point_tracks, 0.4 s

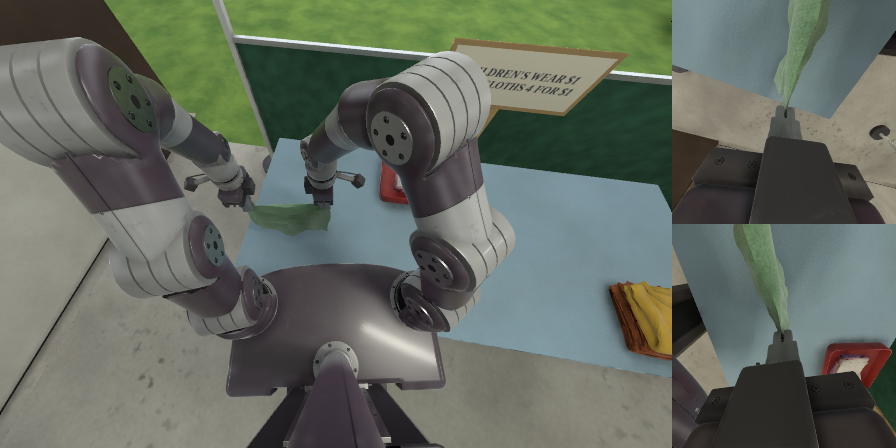R -32 -60 672, 0 41 91, -3 -91 41, 2. L -254 -53 667, 0 42 91, 2 91 -42, 2. Base. Camera 841, 0 -42 -91
0: (321.6, 178.2, 0.562)
1: (323.9, 205.8, 0.667)
2: (323.8, 199.1, 0.676)
10: (229.7, 179.9, 0.558)
11: (246.2, 208.0, 0.662)
12: (247.3, 201.3, 0.672)
base: (0.000, 0.000, 0.000)

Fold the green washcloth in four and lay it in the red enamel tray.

0: (321.6, 178.1, 0.562)
1: (323.9, 205.4, 0.668)
2: (323.8, 199.4, 0.676)
10: (229.7, 179.9, 0.558)
11: (246.3, 207.6, 0.663)
12: (247.2, 201.6, 0.671)
